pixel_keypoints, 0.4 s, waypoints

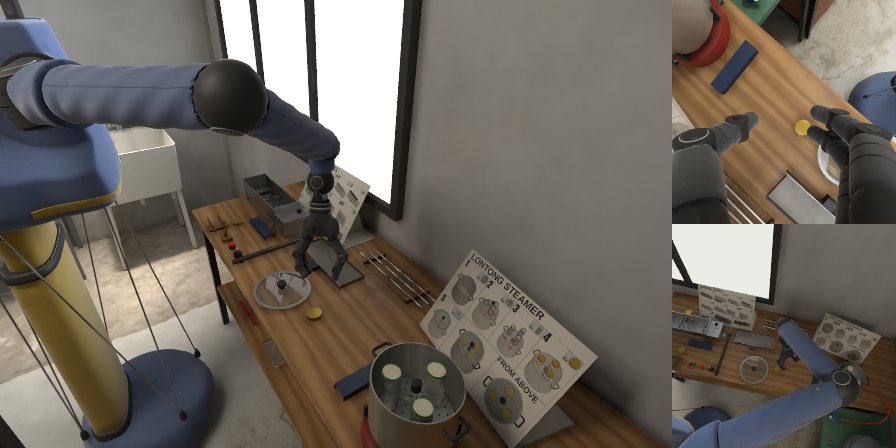R -46 139 1107, -1 98 21, -94 -9 34, 67, tips 0 -45 177, 15 44 178, -15 44 178. Base. Camera 916, -1 -86 -51

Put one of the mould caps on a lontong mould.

R459488609468544612449537616t500500500i500500500m500500500 B500500500
